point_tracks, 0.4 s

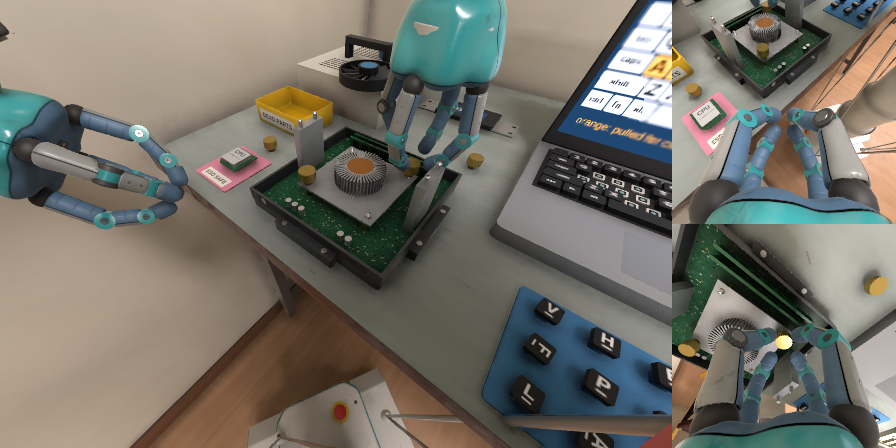R 86 -79 265, 0 64 77, 70 55 -46, 27, tips 0 -20 123, 20 0 123, 0 20 123, -20 0 123. L -160 -31 232, 81 31 49, 47 15 -87, 14, tips 0 14 123, 13 0 123, 0 -14 123, -14 0 123. Base. Head -21 50. Camera 1064, 0 -64 -77
0: (456.6, 2.4, 0.173)
1: (396.9, 141.7, 0.275)
2: (433.3, 159.3, 0.254)
3: (0.000, -0.020, 0.123)
4: (0.020, 0.000, 0.123)
5: (0.000, 0.020, 0.123)
6: (-0.020, 0.000, 0.123)
10: (-27.6, 126.5, 0.174)
11: (164.1, 190.7, 0.218)
12: (168.9, 189.7, 0.247)
13: (0.000, 0.014, 0.123)
14: (0.013, 0.000, 0.123)
15: (0.000, -0.014, 0.123)
16: (-0.014, 0.000, 0.123)
base: (0.000, 0.000, 0.000)
head: (-0.372, 0.873)

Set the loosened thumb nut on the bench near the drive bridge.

0: (450.3, 25.5, 0.182)
1: (394.7, 151.8, 0.285)
2: (430.0, 169.8, 0.263)
4: (0.021, 0.000, 0.123)
10: (-27.7, 126.7, 0.174)
11: (164.2, 190.9, 0.217)
12: (169.0, 189.9, 0.247)
14: (0.014, 0.000, 0.123)
